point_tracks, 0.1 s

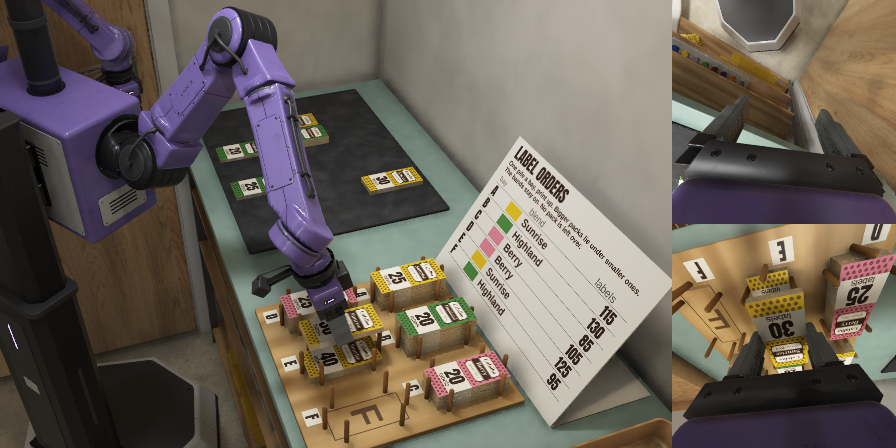R 1 163 1210, 25 70 66, -33 -58 74, 57. L -492 -232 1752, 0 79 61, -64 -47 61, 94. Base. Camera 1831, 0 -79 -62
0: (316.2, 274.1, 1.130)
1: (343.6, 338.7, 1.182)
2: (327.9, 306.7, 1.239)
10: (118.5, 79.3, 1.678)
11: (116.6, 116.0, 1.786)
12: (139.0, 134.9, 1.717)
base: (0.000, 0.000, 0.000)

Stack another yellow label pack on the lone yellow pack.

0: (314.7, 282.5, 1.127)
1: (341.1, 345.1, 1.181)
2: (327.5, 316.9, 1.231)
10: (118.5, 79.3, 1.678)
11: (116.6, 116.0, 1.787)
12: (138.9, 134.9, 1.717)
